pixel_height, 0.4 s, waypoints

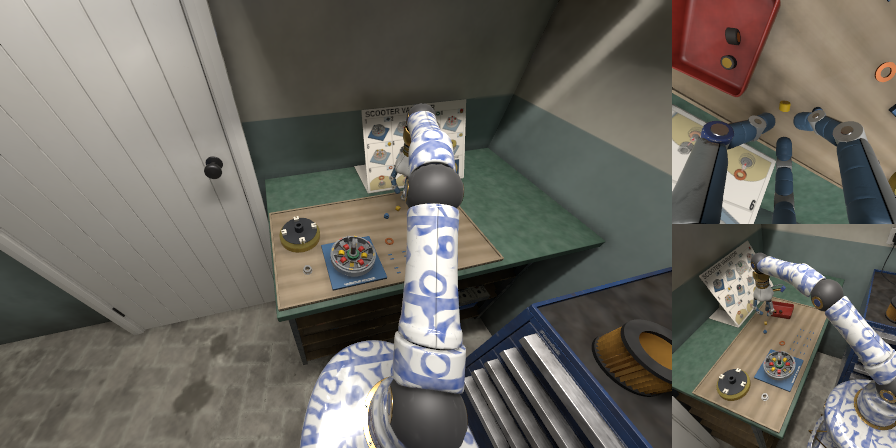R 228 549 666, 2 100 0, -93 2 -36, 23, tips 0 -19 147, 17 10 147, -17 10 147. Base. Head -8 47. Camera 645, 0 73 69, 100 0 0

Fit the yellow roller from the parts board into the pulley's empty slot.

R399198062518463473501i500499500m500500500 B500500500 E500500
